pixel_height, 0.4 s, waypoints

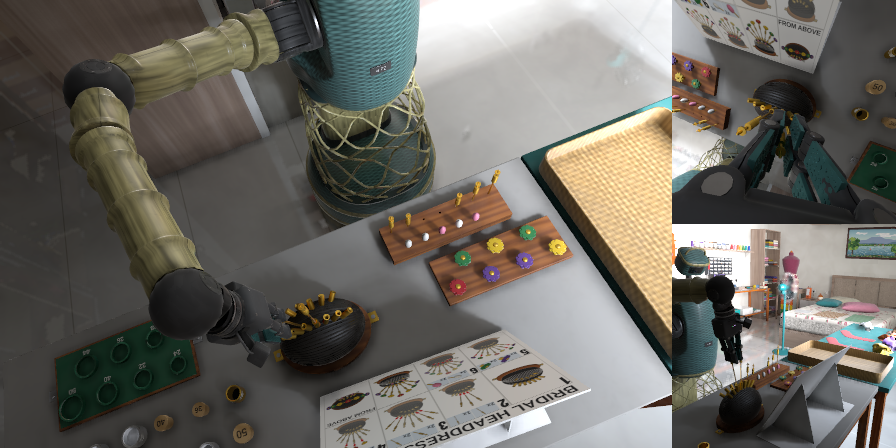R -202 732 164, 22 97 9, -91 24 -34, 11. Base. Camera 1001, -12 90 43, 99 13 0

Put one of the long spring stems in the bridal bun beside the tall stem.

R275325262500501499489 B500500500
